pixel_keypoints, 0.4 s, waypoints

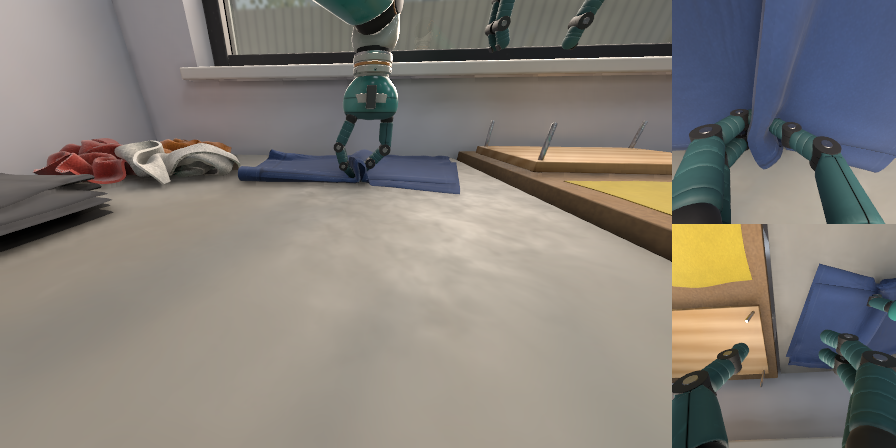R 289 -271 323, 0 85 52, -99 -5 9, 79, tips 0 -49 146, 12 48 147, -12 48 147. L 57 -102 422, 0 90 43, 99 5 -9, 0, tips 0 -8 141, 12 -26 145, -12 -26 146. Base. Head -9 26. Camera 911, 0 -90 -44

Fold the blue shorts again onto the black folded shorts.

R745089503736219501659222503t500500500m500500500 L533303449533418455524418454t500482485i500520493m500522492 B500500500 E500500
